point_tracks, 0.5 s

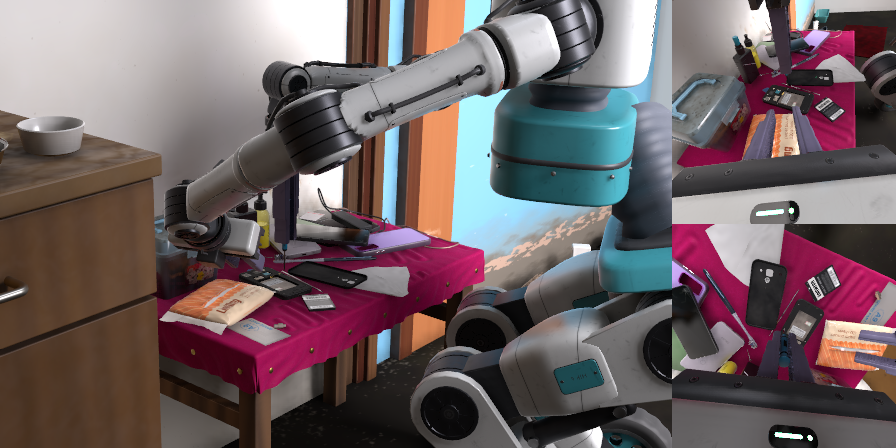R -85 17 1880, -2 95 32, -47 27 -84, 13. L -141 58 1763, 24 29 93, 95 12 -28, 30. Base. Camera 706, 2 -95 -32
0: (285.0, 164.1, 1.842)
1: (289.5, 230.3, 1.894)
2: (279.6, 235.8, 1.866)
10: (219.9, 238.4, 1.652)
11: (260.0, 261.7, 1.756)
12: (230.5, 257.6, 1.770)
base: (0.000, 0.000, 0.000)

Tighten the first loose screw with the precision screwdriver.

0: (293.2, 157.0, 1.840)
1: (290.1, 224.3, 1.887)
2: (294.8, 227.9, 1.870)
10: (220.0, 238.5, 1.652)
11: (260.1, 261.8, 1.756)
12: (230.6, 257.7, 1.770)
